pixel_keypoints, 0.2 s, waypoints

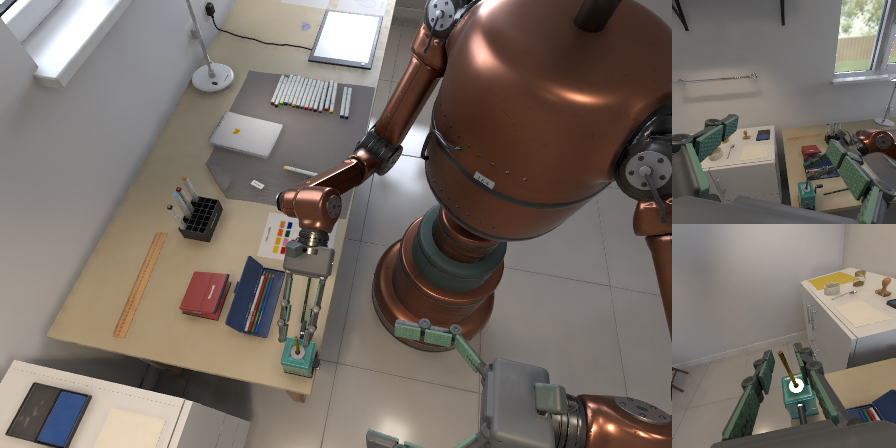R -82 221 802, -18 98 -7, -98 -17 9, 36. L 57 187 484, -95 -15 29, 31 -61 73, 138. Camera 1027, 0 -50 -87

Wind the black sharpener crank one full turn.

R471568502473659505447651505 L648766500
